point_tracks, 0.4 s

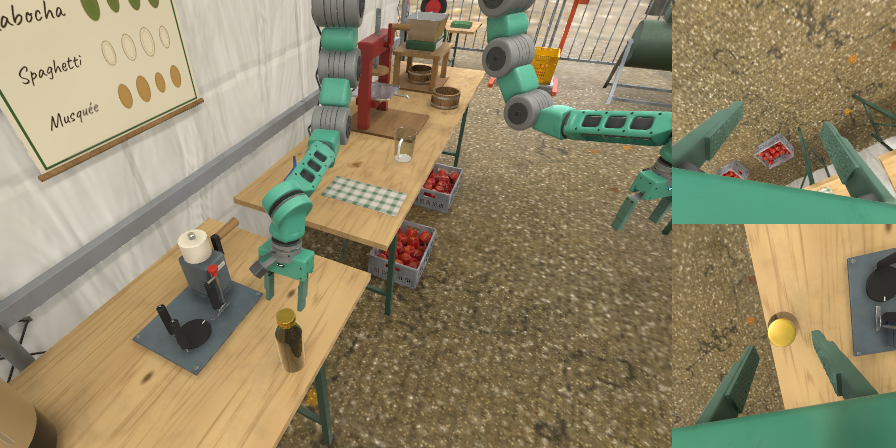R -115 176 832, -8 88 47, -92 -24 30, 70. L 758 -8 918, 2 77 64, -97 16 -17, 104. Base. Camera 903, -2 -77 -64
0: (285.4, 255.9, 0.776)
1: (302.2, 306.2, 0.818)
2: (267.5, 294.1, 0.846)
10: (662.6, 179.3, 0.842)
11: (615.4, 223.7, 0.908)
12: (656.4, 215.9, 0.929)
base: (0.000, 0.000, 0.000)

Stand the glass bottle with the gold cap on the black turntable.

0: (286.1, 261.0, 0.781)
1: (301.4, 312.4, 0.819)
2: (268.1, 298.6, 0.851)
10: (662.5, 179.5, 0.842)
11: (615.3, 223.8, 0.908)
12: (656.3, 216.0, 0.929)
